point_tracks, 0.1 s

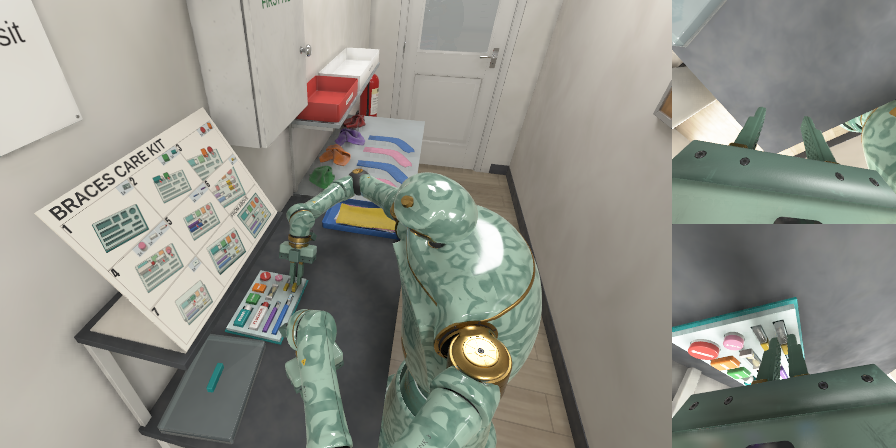R -131 185 1165, -9 97 22, 97 14 -20, 11. L -42 362 788, 1 79 62, 85 -34 41, 50. Base. Camera 887, 0 -80 -60
0: (297.3, 244.4, 1.139)
1: (290.2, 278.9, 1.168)
2: (299.3, 280.5, 1.162)
10: (313.2, 357.1, 0.714)
11: (329.5, 379.2, 0.803)
12: (301.9, 396.0, 0.774)
base: (0.000, 0.000, 0.000)

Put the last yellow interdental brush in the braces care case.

0: (297.4, 245.1, 1.140)
1: (290.7, 279.6, 1.170)
2: (299.1, 281.1, 1.164)
10: (313.2, 357.0, 0.714)
11: (329.5, 379.1, 0.803)
12: (301.9, 395.9, 0.774)
